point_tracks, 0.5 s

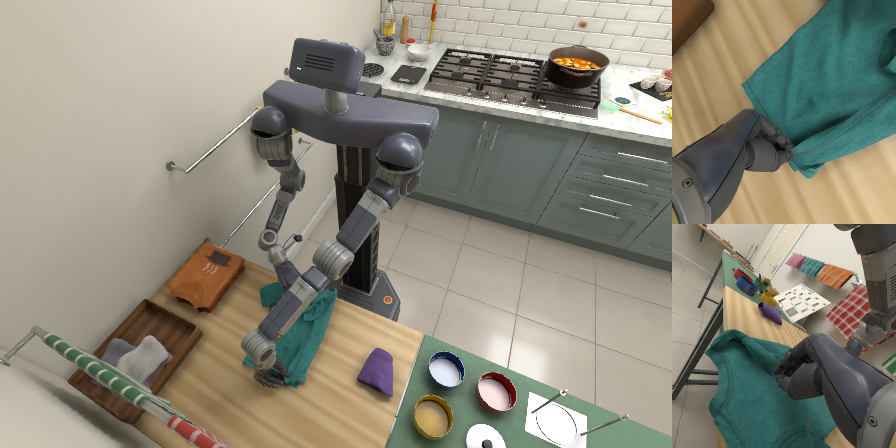R -120 257 1225, 31 86 40, 47 23 -85, 0, tips 14 43 122, 22 52 126, 4 51 125, -12 52 122, -28 54 109. L -158 465 1053, 59 67 46, 73 -20 -65, 0, tips 14 -42 125, 22 -53 126, 4 -52 126, -12 -48 122, -28 -50 109. Base. Camera 1899, -6 -66 -75
0: (290.0, 267.2, 1.177)
1: (300.9, 293.0, 1.234)
2: (303.0, 295.3, 1.216)
3: (0.014, 0.043, 0.122)
4: (0.022, 0.052, 0.126)
5: (0.004, 0.051, 0.125)
6: (-0.012, 0.052, 0.122)
7: (-0.028, 0.054, 0.109)
10: (257.5, 353.7, 0.998)
11: (286.2, 373.0, 1.046)
12: (282.1, 372.4, 1.059)
13: (0.014, -0.042, 0.125)
14: (0.022, -0.053, 0.126)
15: (0.004, -0.052, 0.126)
16: (-0.012, -0.048, 0.122)
17: (-0.028, -0.050, 0.109)
base: (0.000, 0.000, 0.000)

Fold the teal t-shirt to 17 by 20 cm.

0: (289.5, 266.7, 1.174)
1: (298.7, 290.8, 1.244)
2: (303.8, 296.3, 1.204)
3: (0.014, 0.026, 0.124)
4: (0.021, 0.068, 0.125)
5: (0.004, 0.067, 0.125)
6: (-0.013, 0.067, 0.122)
7: (-0.027, 0.069, 0.109)
10: (258.6, 353.4, 0.993)
11: (289.2, 373.3, 1.037)
12: (278.0, 371.3, 1.069)
13: (0.015, -0.023, 0.124)
14: (0.021, -0.070, 0.125)
15: (0.004, -0.070, 0.125)
16: (-0.012, -0.070, 0.121)
17: (-0.028, -0.071, 0.110)
